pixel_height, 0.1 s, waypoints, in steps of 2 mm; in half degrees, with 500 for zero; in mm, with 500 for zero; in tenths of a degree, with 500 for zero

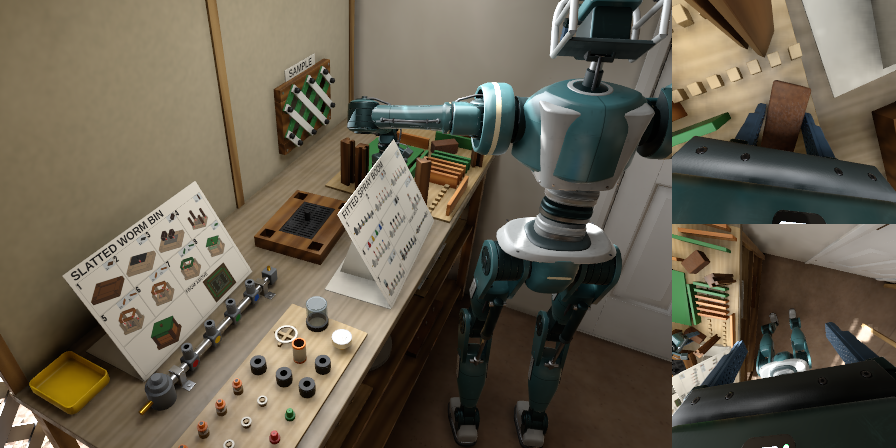R 730 503 1550, 0 100 0, 100 0 -7, 110. L 177 939 1487, 10 98 -17, -88 1 -48, 50. Base. Camera 1835, -1 59 80, 100 1 0

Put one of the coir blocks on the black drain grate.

R582048666 L390185449499500500489 B500500500
